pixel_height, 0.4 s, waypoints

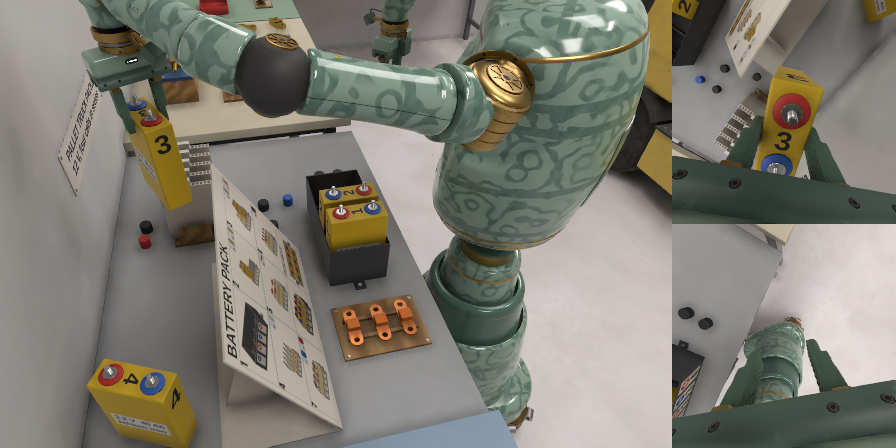R 143 559 1166, -1 100 0, 59 0 81, 51. L -307 400 684, 2 100 0, -79 1 -61, 46. Base. Camera 772, 1 68 74, 100 -1 0

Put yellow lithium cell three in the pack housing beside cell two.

R388078214500500500500 L180068445501545503490 B500500500
